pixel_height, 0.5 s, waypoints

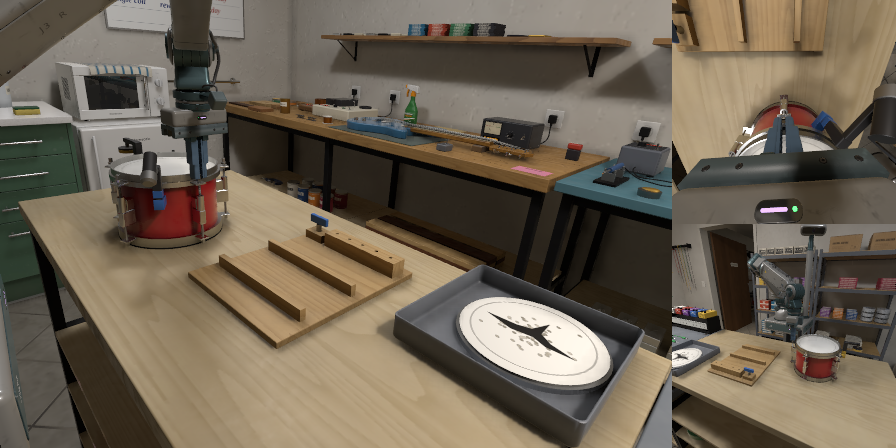R -256 222 787, -1 100 1, -65 0 -76, 5. Base. Camera 381, 2 37 93, 100 -6 0

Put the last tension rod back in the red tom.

R197171159499500502514 B500500500
